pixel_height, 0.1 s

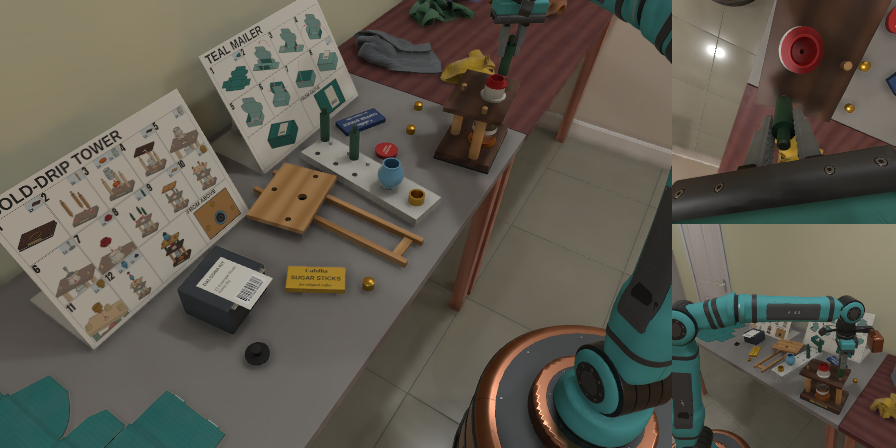R 401 589 1132, 0 100 -1, -100 0 -6, 23. Camera 821, 0 72 70, 100 0 0

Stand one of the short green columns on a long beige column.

R507052225500500500478
